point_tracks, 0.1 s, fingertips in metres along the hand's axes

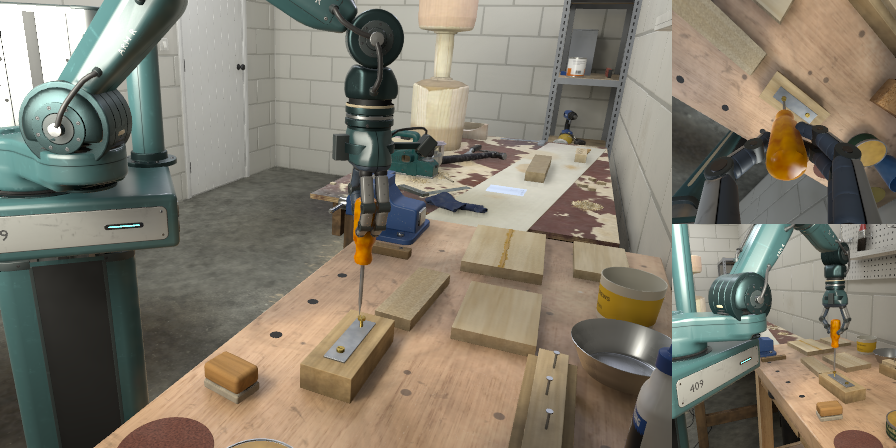R 37 -1 689, -3 94 33, 27 32 -91, 19, tips 0 -17 121, 10 18 123, -10 16 122. Camera 417, 3 -94 -33
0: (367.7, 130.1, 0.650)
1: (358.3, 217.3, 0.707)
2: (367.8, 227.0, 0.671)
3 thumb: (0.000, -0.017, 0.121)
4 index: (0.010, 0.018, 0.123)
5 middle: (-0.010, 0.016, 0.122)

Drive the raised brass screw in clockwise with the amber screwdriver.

0: (368.5, 130.0, 0.649)
1: (356.8, 219.7, 0.696)
2: (370.5, 224.6, 0.680)
3 thumb: (0.000, 0.007, 0.109)
4 index: (0.010, -0.005, 0.113)
5 middle: (-0.010, -0.002, 0.115)
